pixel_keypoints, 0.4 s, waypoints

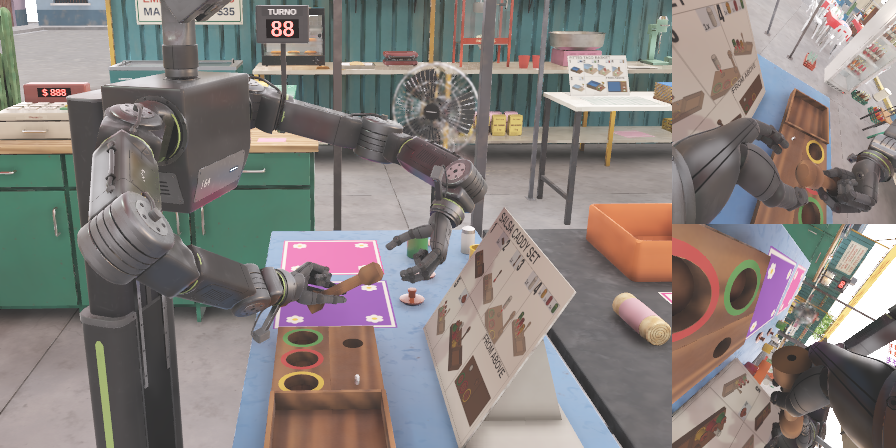R 6 132 1322, 96 23 18, -10 -30 95, 5, tips 13 31 104, 20 47 105, 5 49 105, -8 34 54, -18 33 49. L 114 65 1316, -90 44 3, -34 -74 58, 54, tips 13 -6 105, 20 -72 105, 5 -73 105, -8 -34 56, -18 -32 50. Base. Camera 670, 0 -95 -31

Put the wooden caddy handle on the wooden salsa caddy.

R439584501503609503502603499t500501500m500500500r500500500l500500499 L596527501528545502544596499t500500500i500500500m500499500r500500500l500500500 B500500500
